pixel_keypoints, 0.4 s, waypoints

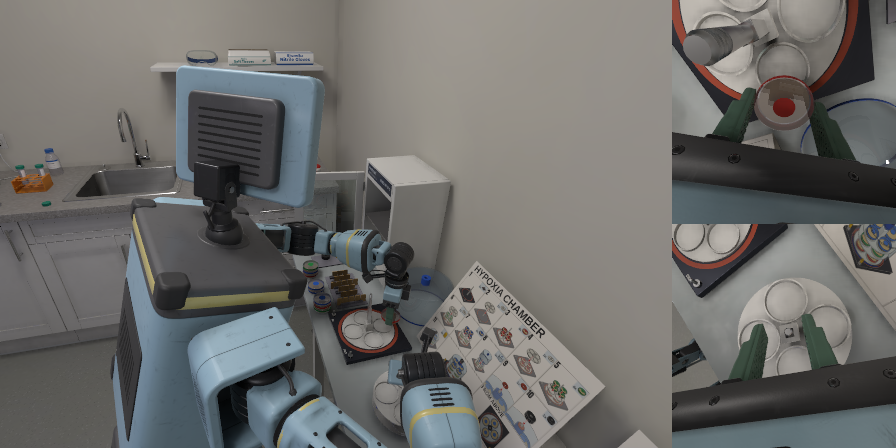R 173 366 864, 5 43 90, 99 11 -11, 37. L 169 276 1118, -3 87 49, 32 -45 83, 58. Base. Camera 850, 2 -87 -49

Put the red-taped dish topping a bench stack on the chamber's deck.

R579723500 L557589500555624497550646504 B500500500
